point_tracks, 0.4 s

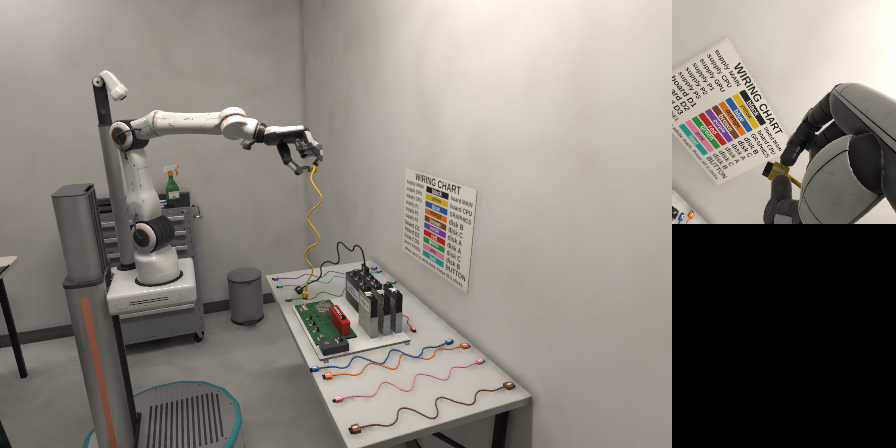R -73 -182 1377, 59 81 3, 77 -57 28, 4, tips 24 49 155, 25 84 157, 9 64 88, -14 61 79, -31 59 72. Base. Camera 814, -1 -96 -29
0: (291.6, 138.6, 1.373)
1: (310.2, 170.0, 1.374)
2: (315.9, 166.1, 1.380)
3: (0.024, 0.049, 0.155)
4: (0.025, 0.084, 0.157)
5: (0.009, 0.064, 0.088)
6: (-0.014, 0.061, 0.079)
7: (-0.031, 0.059, 0.072)
base: (0.000, 0.000, 0.000)

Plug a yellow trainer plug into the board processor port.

0: (292.2, 135.8, 1.380)
1: (312.3, 166.1, 1.384)
2: (317.0, 162.6, 1.388)
3: (0.025, 0.058, 0.151)
4: (0.026, 0.077, 0.154)
6: (-0.014, 0.062, 0.079)
